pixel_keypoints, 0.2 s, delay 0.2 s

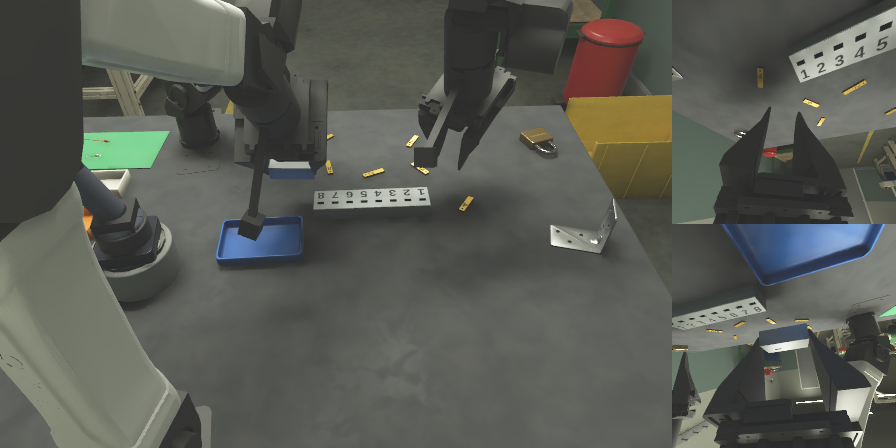R -60 -73 640, 10 10 99, -100 0 10, 60. L 152 -90 658, 18 48 86, -80 -43 41, 34. Camera 458, -5 -73 -68

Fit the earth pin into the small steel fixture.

R442390459494423463441419468 L614361466604421477643441474
